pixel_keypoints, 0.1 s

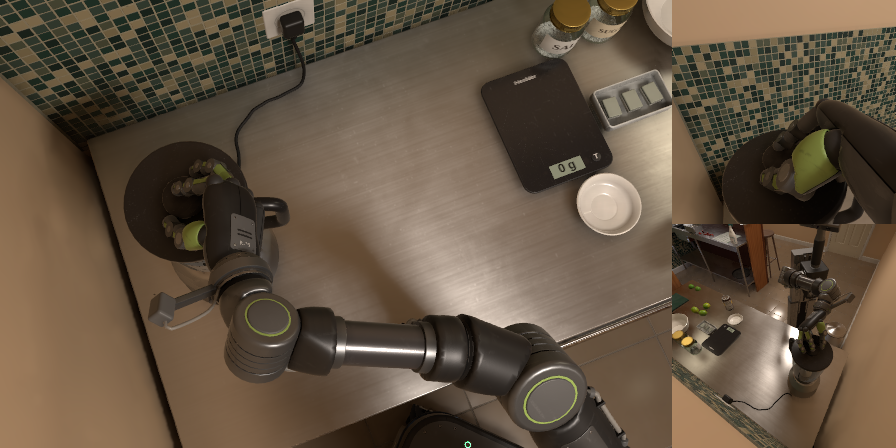R -175 -28 768, -69 -17 70, 31 -95 8, 36, tips 18 21 113, 24 59 112, 7 86 116, -12 48 55, -26 45 51. Camera 2039, 1 -23 -97

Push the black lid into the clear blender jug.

R410485491336505490358415492t499491500i501519502m500509499r500498503l500500503
